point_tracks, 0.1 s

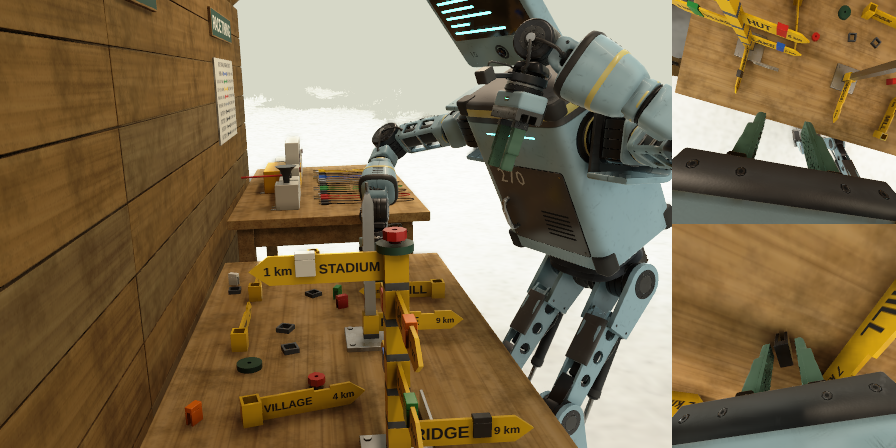R 123 162 1808, 4 97 23, 60 16 -78, 29. L 291 -110 1086, -25 95 20, -12 -23 97, 47. Base. Camera 610, -4 -97 -23
0: (375.9, 238.6, 1.779)
1: (371.5, 276.1, 1.827)
2: (382.4, 279.9, 1.789)
10: (521.2, 93.4, 1.062)
11: (493.1, 158.2, 1.118)
12: (507.4, 163.3, 1.053)
base: (0.000, 0.000, 0.000)

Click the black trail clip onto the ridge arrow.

0: (376.0, 238.6, 1.779)
1: (374.7, 277.2, 1.815)
2: (379.2, 278.8, 1.800)
10: (521.2, 93.5, 1.062)
11: (493.1, 158.3, 1.118)
12: (507.4, 163.4, 1.053)
